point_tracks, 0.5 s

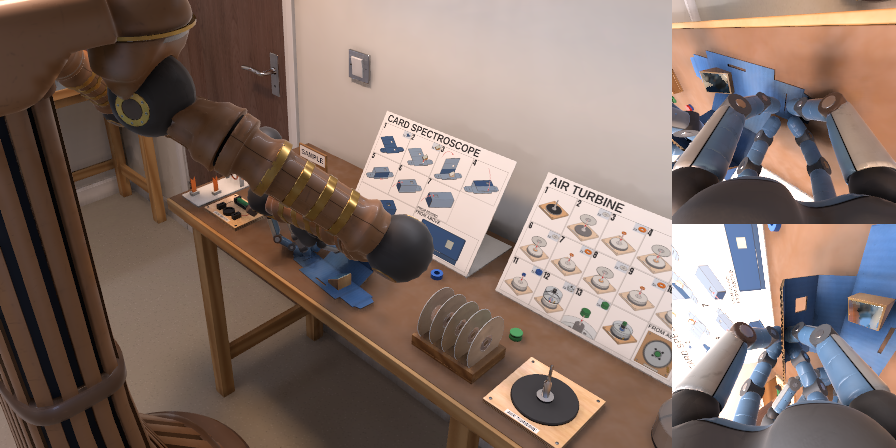R 32 22 1581, 62 28 73, -78 30 55, 3, tips 0 -12 178, 11 1 177, 1 11 177, -11 -1 177. L -73 60 1672, 36 92 14, -93 33 17, 20, tips 0 19 178, 21 0 179, 0 -21 179, -20 1 178. Base. Camera 978, -1 -84 -54
0: (316.0, 217.8, 1.494)
1: (352.1, 230.8, 1.575)
2: (344.5, 233.7, 1.587)
3: (0.000, -0.012, 0.178)
4: (0.011, 0.001, 0.177)
5: (0.001, 0.011, 0.177)
6: (-0.011, -0.001, 0.177)
10: (289.0, 202.9, 1.655)
11: (299.1, 249.4, 1.675)
12: (313.6, 244.2, 1.668)
13: (0.000, 0.019, 0.178)
14: (0.021, 0.000, 0.179)
15: (0.000, -0.021, 0.179)
16: (-0.020, 0.001, 0.178)
base: (0.000, 0.000, 0.000)

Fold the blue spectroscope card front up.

0: (316.3, 214.2, 1.489)
1: (350.3, 230.3, 1.572)
2: (343.5, 232.7, 1.583)
3: (0.000, -0.011, 0.178)
4: (0.010, 0.000, 0.178)
5: (0.000, 0.011, 0.177)
6: (-0.010, -0.001, 0.177)
10: (289.1, 205.6, 1.660)
11: (296.6, 252.8, 1.681)
12: (316.2, 245.8, 1.672)
13: (0.000, 0.033, 0.184)
14: (0.020, 0.000, 0.178)
15: (0.000, -0.020, 0.178)
16: (-0.031, 0.000, 0.183)
